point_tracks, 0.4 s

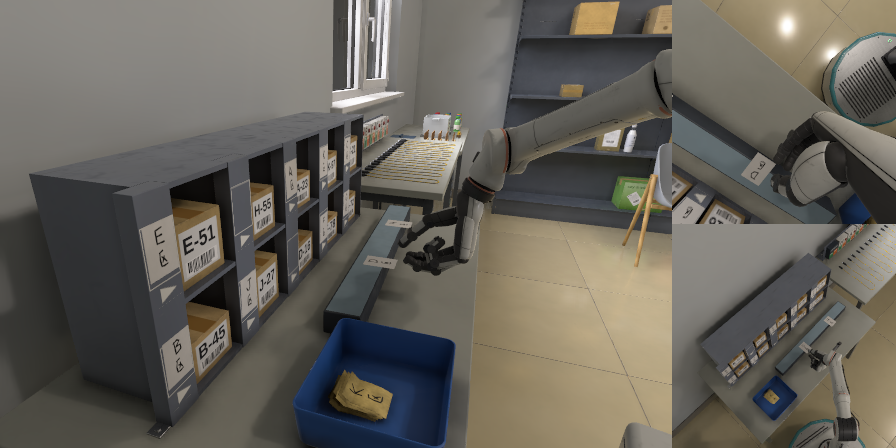R 167 58 917, -84 33 43, 44 88 19, 16, tips 22 48 176, 34 85 178, 9 85 178, -14 57 94, -30 55 85. Base. Camera 485, 1 -93 -36
0: (460.2, 231.5, 0.865)
1: (405.5, 241.7, 0.914)
2: (412.0, 255.4, 0.920)
3: (0.022, 0.048, 0.176)
4: (0.034, 0.085, 0.178)
5: (0.009, 0.085, 0.178)
6: (-0.014, 0.057, 0.094)
7: (-0.030, 0.055, 0.085)
base: (0.000, 0.000, 0.000)

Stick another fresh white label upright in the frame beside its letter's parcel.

0: (460.1, 231.5, 0.864)
1: (405.3, 241.7, 0.913)
2: (411.9, 255.5, 0.920)
7: (-0.030, 0.055, 0.084)
base: (0.005, -0.026, 0.000)
